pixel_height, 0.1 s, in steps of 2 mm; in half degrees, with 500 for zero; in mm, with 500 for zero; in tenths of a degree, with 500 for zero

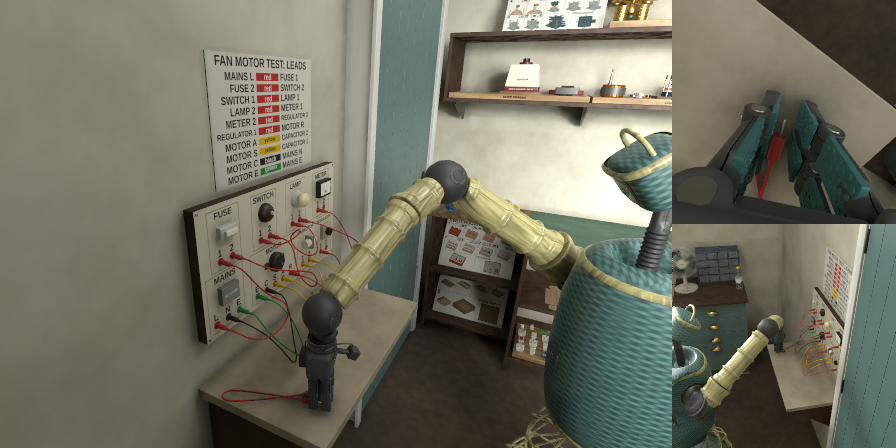R -21 700 731, 0 100 1, -18 1 -98, 19. Base. Camera 1500, 1 34 94, 100 -2 0

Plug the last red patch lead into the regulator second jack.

R319397400500500500500 B500500500
